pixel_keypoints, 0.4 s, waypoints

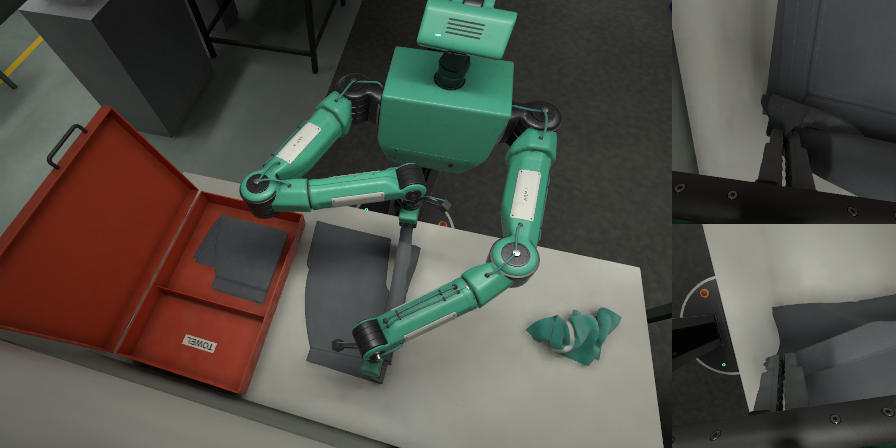R 227 -4 1028, 21 48 85, -27 87 -42, 4. L 117 389 958, 18 59 79, 29 -80 53, 5. Base. Camera 1944, -4 -45 -89

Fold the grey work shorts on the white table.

R572464500575488502572503499 L537687500540702497539711501 B499394499
